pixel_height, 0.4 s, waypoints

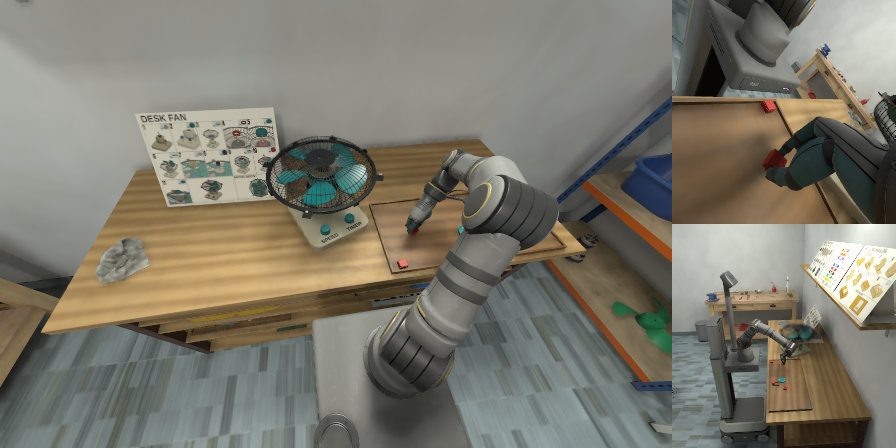R 239 560 408, 0 100 0, -82 0 -57, 8, tips 13 24 105, 13 54 105, 5 37 55. Base. Head -9 53. Camera 606, 0 79 61, 100 0 0

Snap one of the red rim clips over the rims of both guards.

R410217089500536501492t501513497i501488497m500501498
